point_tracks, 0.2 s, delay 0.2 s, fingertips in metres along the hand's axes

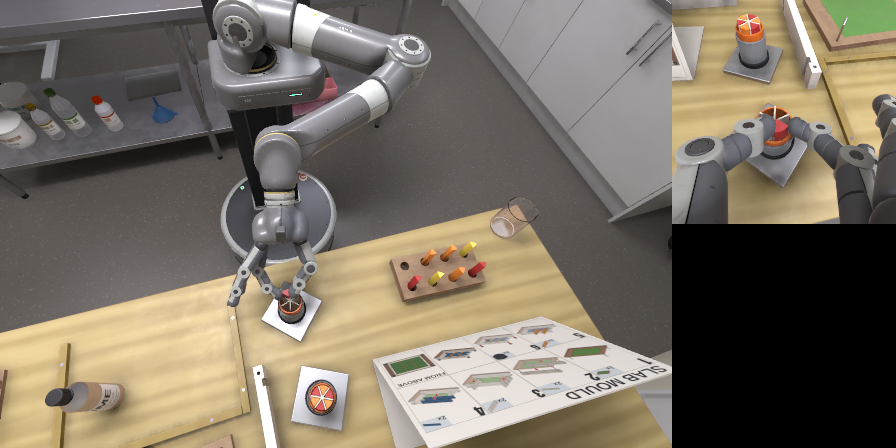R -109 136 663, 1 98 18, -99 3 -11, 11, tips 0 -20 175, 30 97 176, 0 14 177, -30 95 176. Camera 770, 7 -47 -88
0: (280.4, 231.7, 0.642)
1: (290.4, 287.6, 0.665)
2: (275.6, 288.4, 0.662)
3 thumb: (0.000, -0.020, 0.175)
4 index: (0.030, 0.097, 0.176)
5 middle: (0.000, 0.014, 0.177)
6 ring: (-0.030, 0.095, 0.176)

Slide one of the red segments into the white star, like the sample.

0: (280.4, 231.7, 0.641)
1: (291.0, 287.5, 0.664)
2: (275.1, 288.4, 0.661)
3 thumb: (0.000, -0.022, 0.175)
4 index: (0.030, 0.098, 0.176)
5 middle: (0.000, 0.016, 0.178)
6 ring: (-0.030, 0.096, 0.176)
